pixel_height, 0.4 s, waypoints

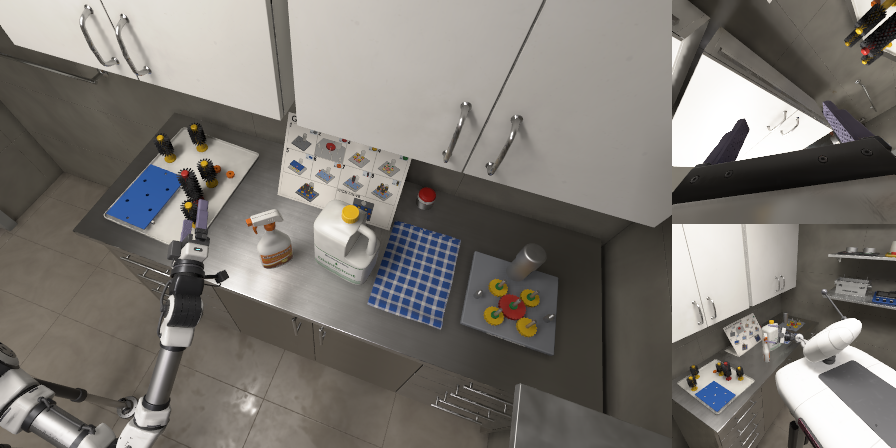R -310 759 492, -6 -10 99, -56 83 5, 104. Base. Camera 1124, 2 85 53, 100 -3 0

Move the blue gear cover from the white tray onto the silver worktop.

R196190366505512551500 B500500500
